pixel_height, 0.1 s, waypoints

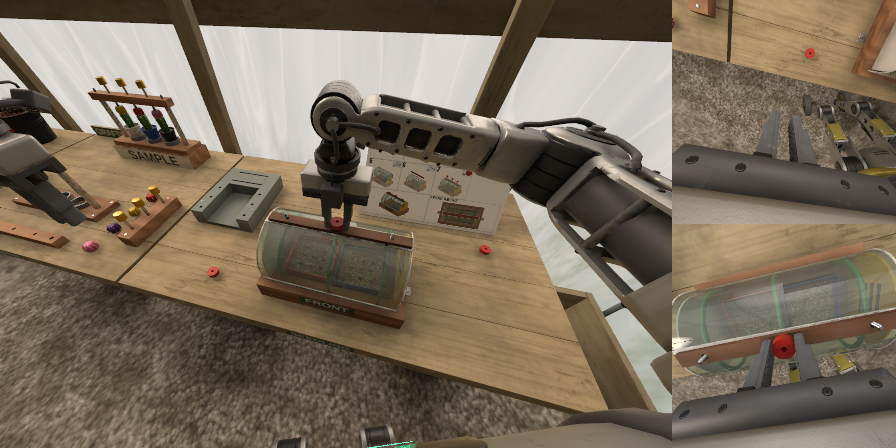R 3 323 307, 0 100 0, 97 0 -24, 27. L -407 239 241, 1 100 0, 97 -1 -24, 14. Base. Head -6 47. Camera 532, 0 73 68, 100 0 0

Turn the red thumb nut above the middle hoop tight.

R336221210500581500494 L066215292500500499500 B500500500 E499500
